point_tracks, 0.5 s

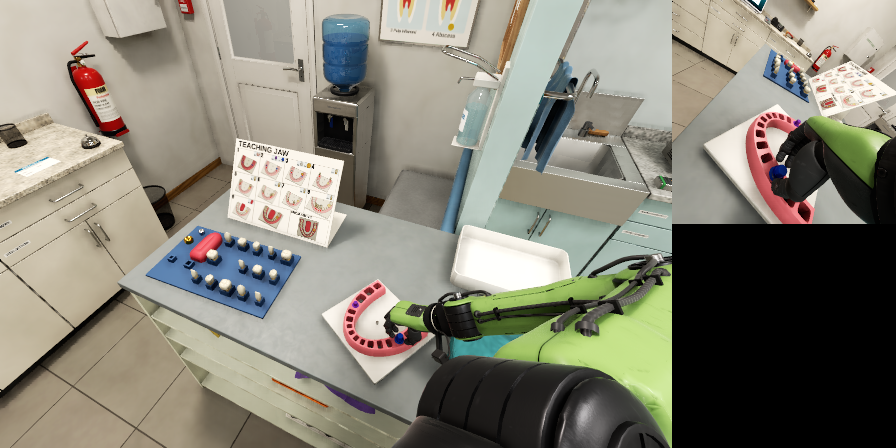R 161 278 765, 2 71 70, -76 -45 47, 23, tips 15 28 124, 24 66 125, 6 66 125, -10 40 66. Base. Head -42 42. Camera 782, 0 -74 -67
0: (406.8, 310.1, 0.680)
1: (407.3, 340.3, 0.754)
2: (392.3, 329.5, 0.775)
3: (0.015, 0.028, 0.124)
4: (0.024, 0.066, 0.125)
5: (0.006, 0.066, 0.125)
6: (-0.010, 0.040, 0.066)
base: (0.000, 0.000, 0.000)
head: (-0.732, 0.732)

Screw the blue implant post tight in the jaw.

0: (407.2, 309.0, 0.683)
1: (404.5, 338.6, 0.758)
2: (395.2, 331.2, 0.772)
3: (0.015, 0.035, 0.124)
4: (0.024, 0.058, 0.125)
5: (0.006, 0.057, 0.125)
